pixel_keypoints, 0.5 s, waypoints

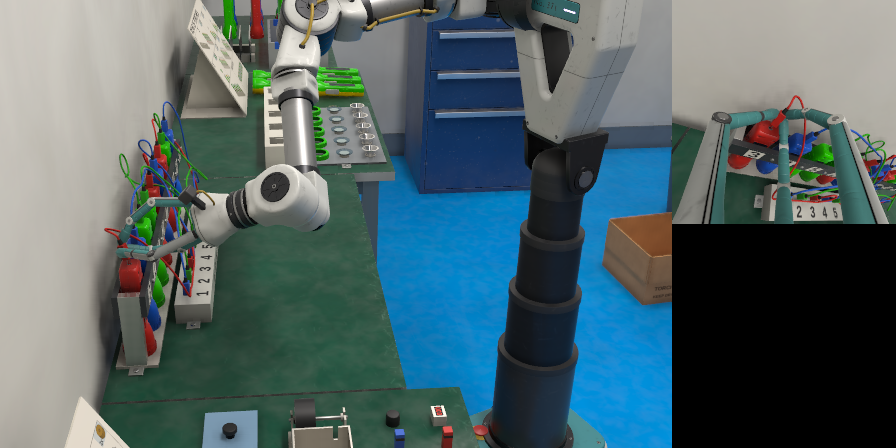R -338 36 1379, -91 27 32, 13 -55 82, 7, tips 0 -15 199, 8 3 198, -6 3 198. Base. Camera 863, 0 -89 -45

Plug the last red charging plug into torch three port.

R356502500291549497299526507t500528488i483477489m512480491
